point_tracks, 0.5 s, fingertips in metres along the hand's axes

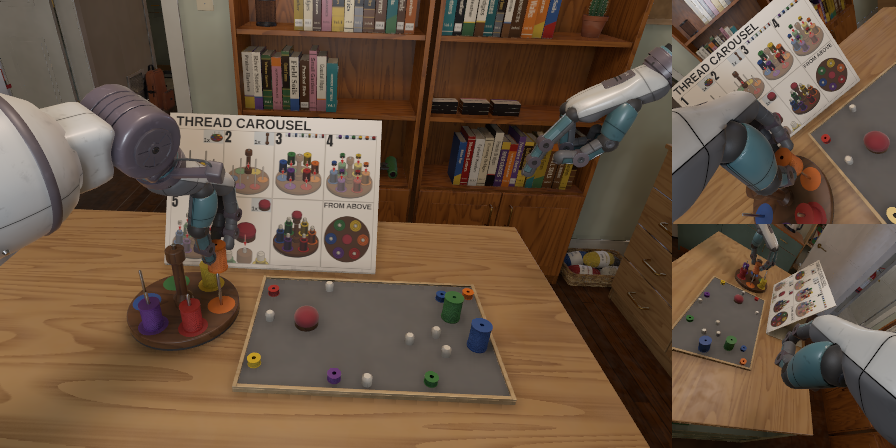R 392 -85 720, -3 86 51, -95 -18 25, 0, tips 44 96 117, 40 136 150, 8 50 80. L -190 33 702, -3 86 51, -21 49 -84, 23, tips 21 -36 153, 34 -79 154, 9 -80 154. Camera 530, 3 -86 -50
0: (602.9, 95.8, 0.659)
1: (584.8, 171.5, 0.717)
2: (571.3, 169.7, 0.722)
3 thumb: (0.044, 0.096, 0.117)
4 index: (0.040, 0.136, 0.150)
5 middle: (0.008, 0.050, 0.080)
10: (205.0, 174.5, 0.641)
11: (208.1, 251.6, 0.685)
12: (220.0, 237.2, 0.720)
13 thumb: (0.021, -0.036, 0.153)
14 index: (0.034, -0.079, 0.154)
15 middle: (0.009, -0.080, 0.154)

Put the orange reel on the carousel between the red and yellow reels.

0: (602.7, 95.9, 0.659)
1: (584.7, 171.5, 0.718)
2: (571.2, 169.7, 0.722)
4 index: (0.040, 0.136, 0.149)
5 middle: (0.008, 0.049, 0.080)
10: (204.7, 183.6, 0.647)
11: (209.9, 256.9, 0.696)
12: (217.7, 247.2, 0.720)
13 thumb: (0.021, -0.047, 0.150)
14 index: (0.033, -0.074, 0.153)
15 middle: (0.009, -0.074, 0.152)
